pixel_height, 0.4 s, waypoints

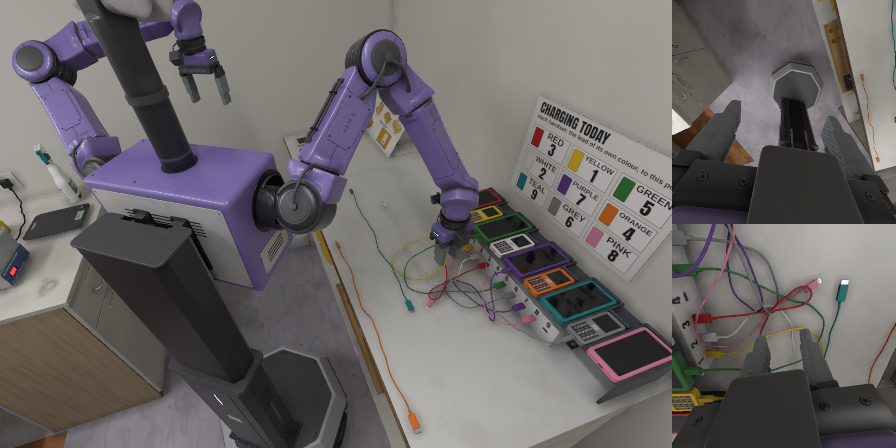R 236 684 592, 0 100 0, -89 0 -45, 36. L -383 341 928, 0 100 0, 95 0 -33, 94. Base. Camera 828, -6 67 74, 100 9 0

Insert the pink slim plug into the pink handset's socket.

R438270129500557500500 L210097487 B500500500
